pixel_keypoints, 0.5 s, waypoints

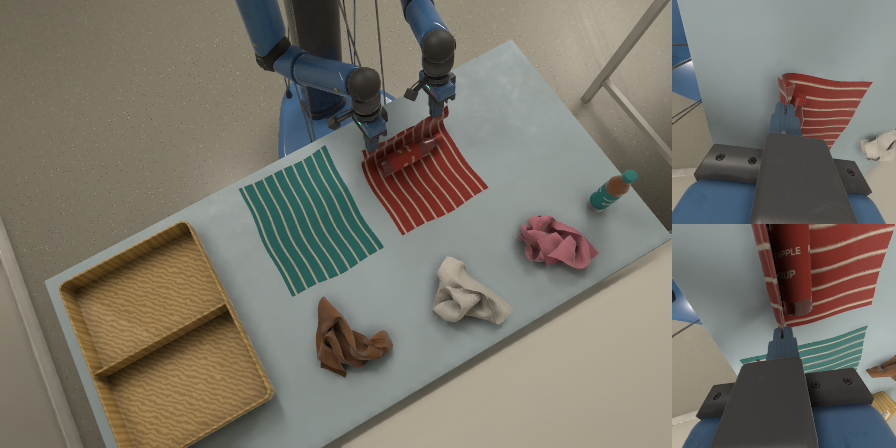R 94 -208 1349, 14 48 87, 46 74 -48, 2. L 267 -301 1373, 14 48 87, 46 74 -48, 2. Base. Camera 1318, -4 -31 -95

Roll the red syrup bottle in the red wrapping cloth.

R542363490541399492544405496 L611308490608353496606349492 B500500500
